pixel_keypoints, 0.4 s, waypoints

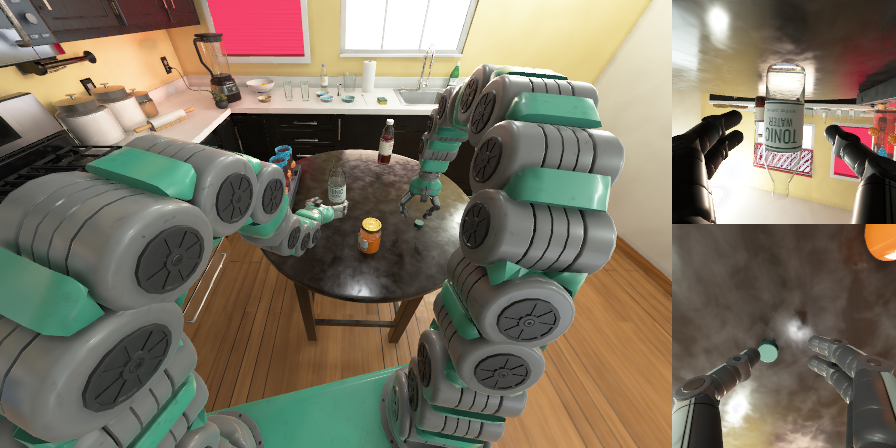R 276 -37 775, 0 72 69, -96 -19 19, 49, tips 0 -34 146, 12 33 146, -12 33 147. L -21 -73 784, 30 -38 88, -95 -22 23, 85, tips 0 52 145, 12 -51 147, -12 -51 147. Camera 590, 0 -72 -70

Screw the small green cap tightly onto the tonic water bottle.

R595440529591480543578484511t500512498i500491499m500491499 L481485500478463502508472499t500500500i500500500m500500500
